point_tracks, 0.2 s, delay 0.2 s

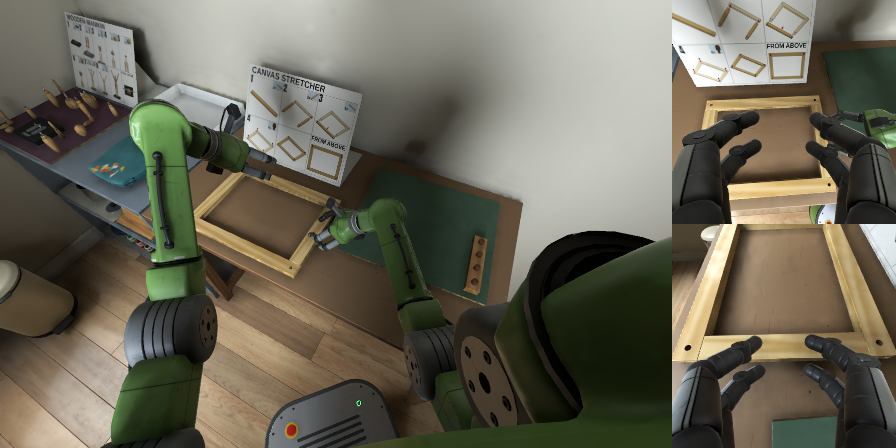R -43 20 829, -63 15 76, 45 -73 52, 45, tips 18 -31 147, 18 31 146, -18 31 146, -18 -30 146. L -188 -147 676, 33 0 94, 85 42 -30, 53, tips 18 35 146, 18 -35 146, -18 -34 146, -18 34 146. Base. Head -19 54. Camera 727, 0 -58 -81
0: (347.7, 223.7, 0.738)
1: (315.0, 238.4, 0.812)
2: (325.7, 221.9, 0.846)
3: (0.018, -0.031, 0.147)
4: (0.018, 0.031, 0.146)
5: (-0.018, 0.031, 0.146)
6: (-0.018, -0.030, 0.146)
10: (220.6, 148.8, 0.563)
11: (268.5, 166.9, 0.665)
12: (244.8, 156.0, 0.687)
13: (0.018, 0.035, 0.146)
14: (0.018, -0.035, 0.146)
15: (-0.018, -0.034, 0.146)
16: (-0.018, 0.034, 0.146)
base: (0.000, 0.000, 0.000)
head: (-0.324, 0.946)

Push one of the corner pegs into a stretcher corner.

0: (345.9, 226.0, 0.748)
1: (313.7, 240.3, 0.822)
2: (324.3, 223.9, 0.856)
4: (0.018, 0.031, 0.147)
6: (-0.018, -0.031, 0.146)
